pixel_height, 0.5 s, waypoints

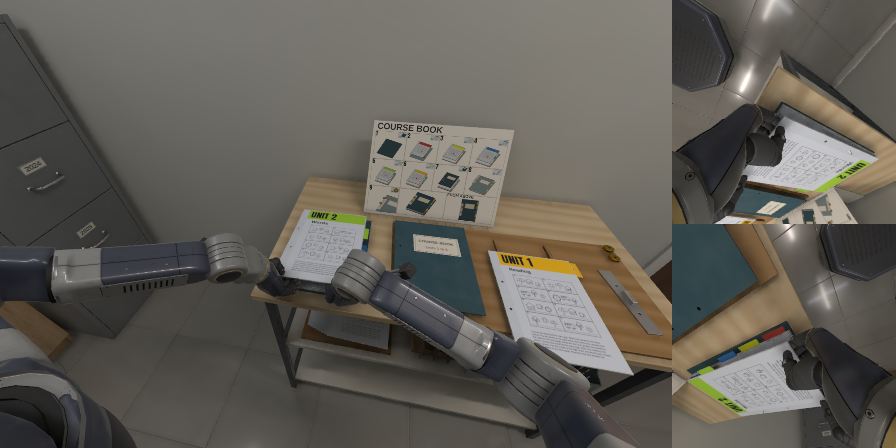R 19 529 420, -18 35 92, 4 93 -35, 0, tips 22 67 104, 22 76 126, 3 75 128, -13 78 122, -28 80 109. L -120 530 443, 47 35 81, 14 -94 32, 0, tips 22 -68 104, 21 -76 126, 4 -76 127, -13 -79 122, -28 -80 109. Base. Camera 594, 0 66 75, 100 0 0

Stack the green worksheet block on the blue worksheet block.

R342271060495501502500t504518476i500486498m500486497r500498500l500500500 L288264061495500501500t504482476i499515497m500516495r500501500l500500500 B500500500
